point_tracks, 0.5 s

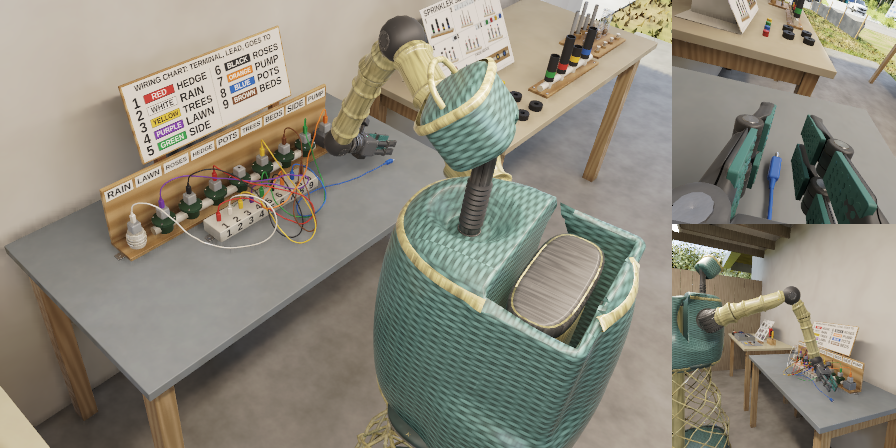R 165 -263 2274, 69 -5 72, 63 53 -57, 28. Base. Camera 1355, 5 -76 -65
0: (360.8, 142.5, 2.188)
1: (380.0, 140.3, 2.288)
2: (389.7, 147.0, 2.260)
base: (0.000, 0.000, 0.000)

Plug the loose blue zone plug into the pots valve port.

0: (361.3, 153.9, 2.209)
1: (381.2, 148.2, 2.305)
2: (390.9, 154.9, 2.278)
